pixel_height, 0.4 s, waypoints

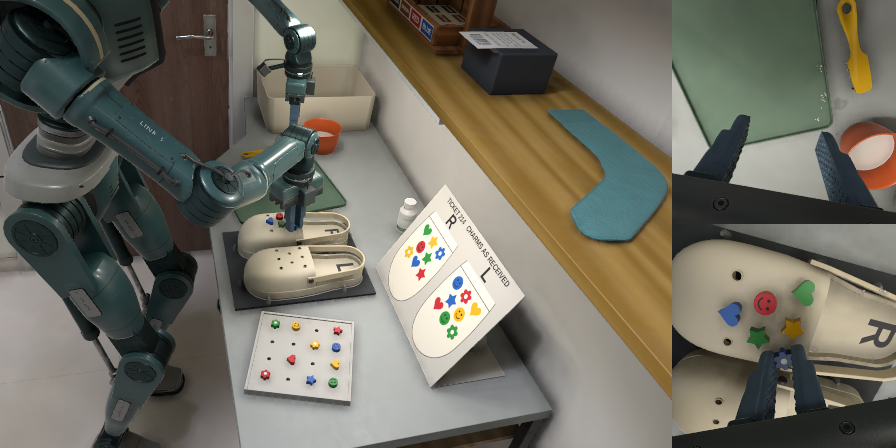R -12 777 996, 0 100 -1, 75 0 67, 15. L -35 688 1319, 0 100 1, 3 -1 100, 60. Base. Camera 868, 6 61 79, 99 -10 0

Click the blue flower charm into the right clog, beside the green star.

R293223089501500501510 L294118181
